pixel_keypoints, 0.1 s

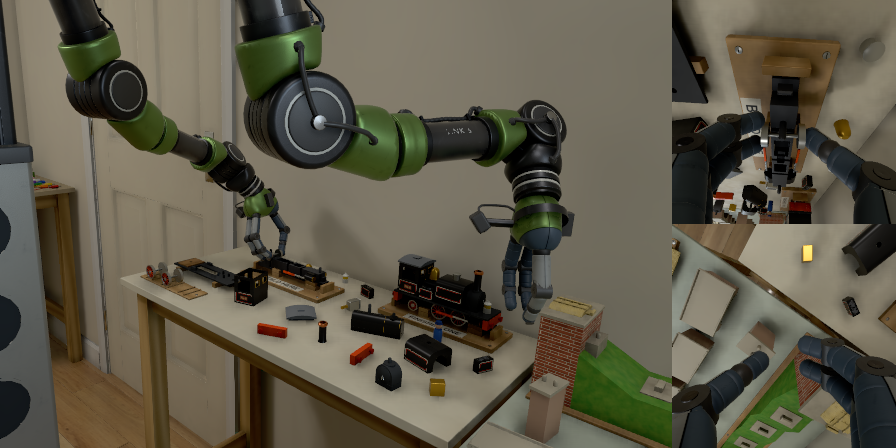R 257 111 738, -4 97 25, 1 -25 97, 25, tips 0 -22 145, 12 20 147, -12 20 147. L -149 64 1281, 26 97 -4, 68 -15 72, 32, tips 0 24 145, 12 -25 146, -12 -24 146. Base. Camera 452, 4 -97 -25

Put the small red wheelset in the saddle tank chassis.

R698493500693631497681609503t500500500i500500500m500500500 L424471502443542497431546506t500494499i500505499m500505499 B500500500
